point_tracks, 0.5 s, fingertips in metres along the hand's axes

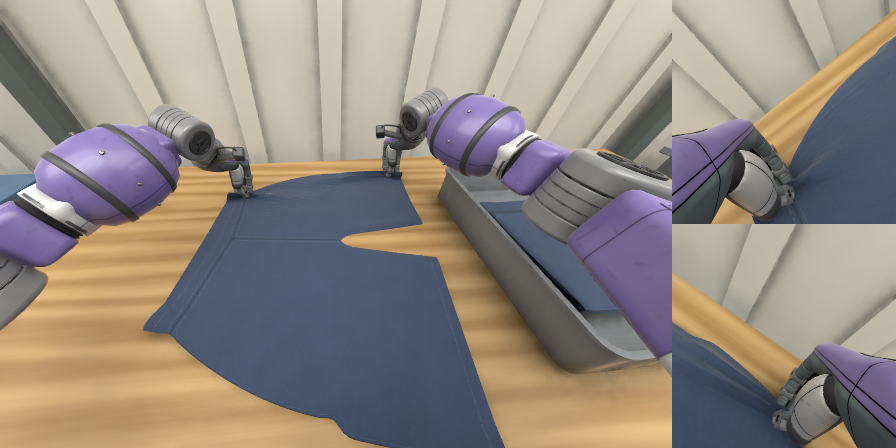R 152 -148 649, 0 73 69, -6 -69 72, 2, tips 16 42 122, 20 59 125, 4 58 125, -12 54 122. L -231 -78 575, 0 73 69, -3 69 -73, 0, tips 16 -43 122, 19 -58 125, 4 -57 124, -12 -54 122. Base. Head -9 43. Camera 1151, 0 -73 -68
0: (394.9, 129.8, 0.566)
1: (388.3, 173.7, 0.641)
2: (386.6, 169.8, 0.657)
3 thumb: (0.016, 0.042, 0.122)
4 index: (0.020, 0.059, 0.125)
5 middle: (0.004, 0.058, 0.125)
6 ring: (-0.012, 0.054, 0.122)
10: (229.9, 147.9, 0.492)
11: (243.8, 194.9, 0.567)
12: (246.3, 190.3, 0.582)
13 thumb: (0.016, -0.043, 0.122)
14 index: (0.019, -0.058, 0.125)
15 middle: (0.004, -0.057, 0.124)
16 ring: (-0.012, -0.054, 0.122)
base: (0.000, 0.000, 0.000)
head: (-0.151, 0.752)

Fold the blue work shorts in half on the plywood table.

0: (399.3, 116.5, 0.529)
1: (391.5, 164.3, 0.606)
2: (389.8, 160.6, 0.620)
3 thumb: (0.019, 0.068, 0.109)
4 index: (0.020, 0.040, 0.118)
5 middle: (0.004, 0.049, 0.122)
6 ring: (-0.012, 0.053, 0.122)
10: (226.0, 142.3, 0.476)
11: (240.9, 191.5, 0.551)
12: (243.4, 186.8, 0.566)
13 thumb: (0.019, -0.066, 0.110)
14 index: (0.020, -0.040, 0.118)
15 middle: (0.005, -0.050, 0.121)
16 ring: (-0.012, -0.053, 0.122)
head: (-0.154, 0.752)
